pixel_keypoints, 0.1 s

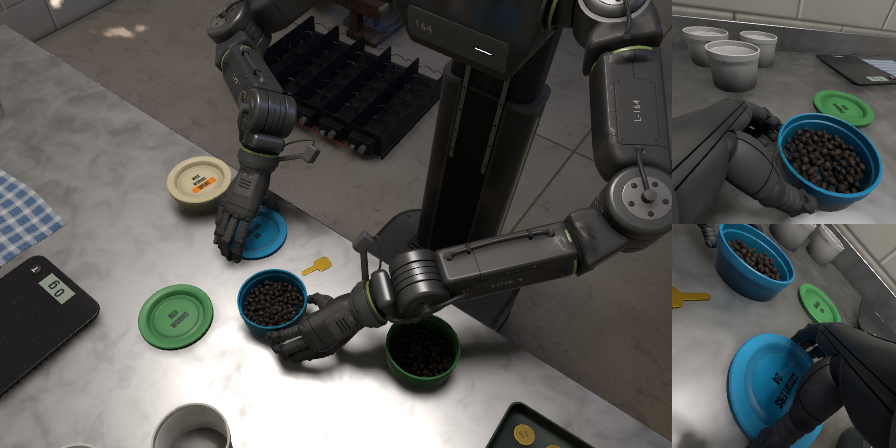R -132 16 979, 4 66 75, -48 67 -57, 81, tips 13 -21 98, 17 100 97, 3 102 98, -10 97 98, -24 95 81. L -62 137 850, -58 7 81, 62 -61 49, 69, tips 13 1 104, 18 -80 105, 4 -80 105, -10 -80 102, -23 -81 89. Camera 770, 0 -64 -77

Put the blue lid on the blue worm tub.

R409437501436484501403545501t500504501i500499500m500497501r500500500l500500500 L504646501476606502434672499t500501501i500500500m500500500r500500500l500501500
